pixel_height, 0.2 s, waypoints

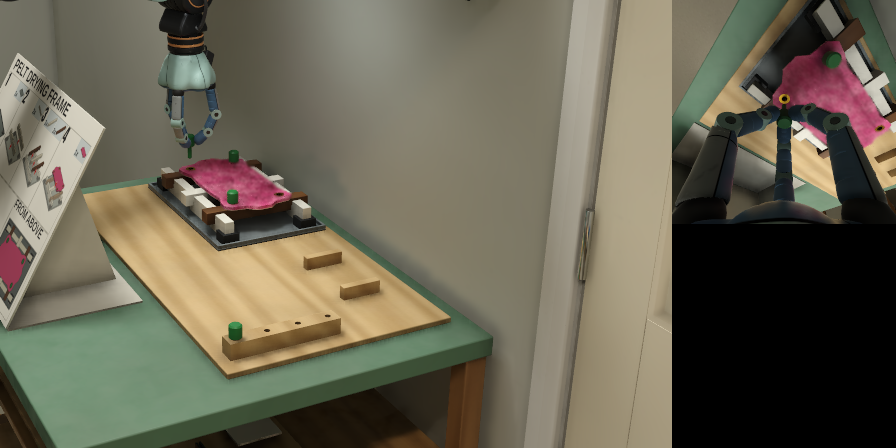R -232 617 1805, 1 100 -1, 70 -1 -71, 13, tips 0 -14 146, 13 7 146, -12 7 146. Base. Camera 732, 1 39 92, 100 -3 0

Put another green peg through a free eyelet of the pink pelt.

R189142103501500500487t500507496i491495495m510495494 B500500500
